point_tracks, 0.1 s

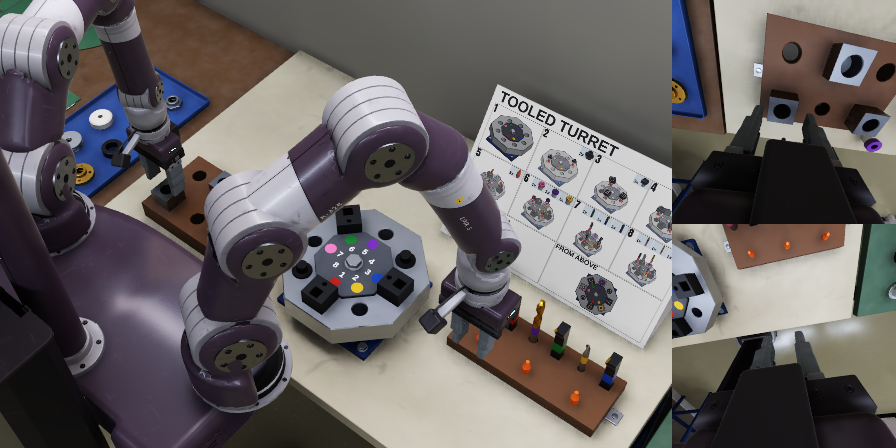R 192 161 1285, 3 64 77, 77 47 -42, 31. L -319 -84 1715, 4 64 77, 77 47 -44, 58. Base. Camera 1362, -4 -63 -77
0: (479.7, 288.6, 1.192)
1: (457.0, 328.7, 1.296)
2: (487.5, 348.0, 1.274)
10: (151.5, 132.1, 1.623)
11: (178.6, 187.4, 1.698)
12: (150.1, 168.6, 1.732)
base: (0.000, 0.000, 0.000)

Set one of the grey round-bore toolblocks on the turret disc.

0: (480.2, 288.9, 1.192)
1: (457.3, 329.0, 1.295)
2: (487.9, 348.3, 1.274)
10: (151.2, 133.5, 1.627)
11: (177.9, 188.5, 1.703)
12: (149.5, 169.4, 1.736)
